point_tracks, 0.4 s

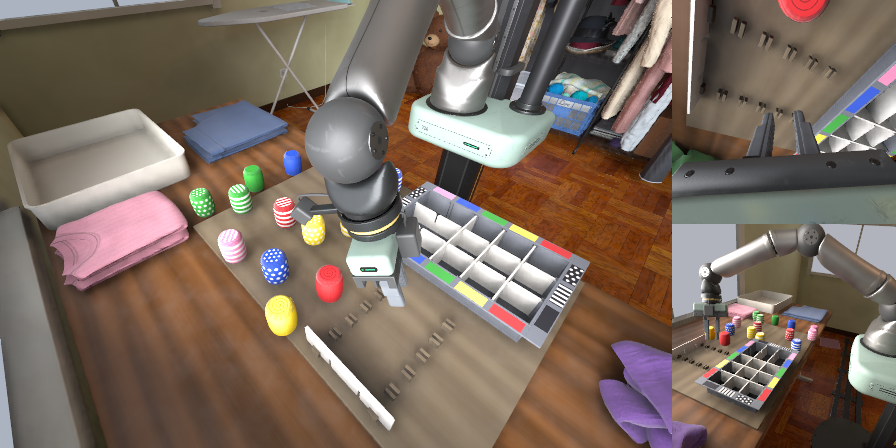R 84 88 412, 33 74 58, 26 -67 70, 22. Camera 450, -1 -73 -69
0: (373.8, 222.5, 0.342)
1: (394.4, 300.5, 0.397)
2: (398.2, 275.2, 0.427)

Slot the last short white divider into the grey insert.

0: (315.6, 256.9, 0.319)
1: (342.5, 350.4, 0.353)
2: (364.6, 325.2, 0.375)
